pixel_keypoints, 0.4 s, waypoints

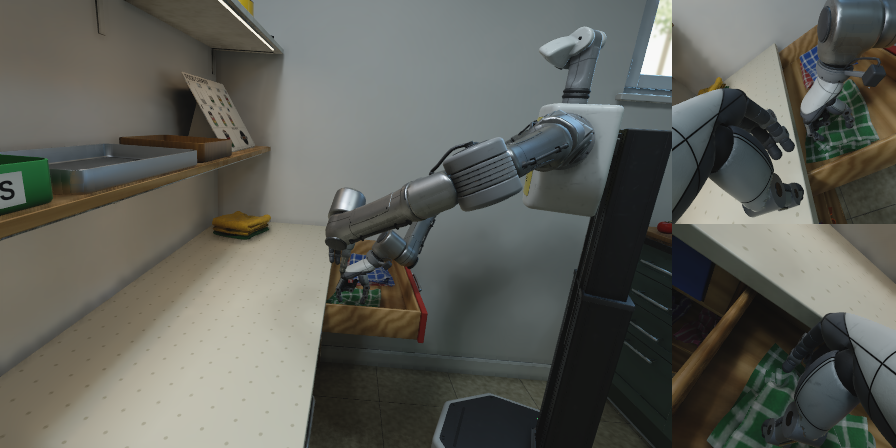R 52 253 1252, -7 96 26, -99 -10 10, 37, tips 13 14 134, 16 88 135, 7 47 80, -11 43 71. L 18 112 1046, -8 93 36, 9 37 -93, 36, tips 14 -25 134, 25 -77 136, 6 -77 135, -11 -77 131. Base. Camera 1313, 7 -96 -26

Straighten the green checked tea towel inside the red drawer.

R514569503522620503502617504t500500500i500500500m500499500r500500501 L509499500506566496504550503t500500500i500499500m500499500r500500500 B500500500
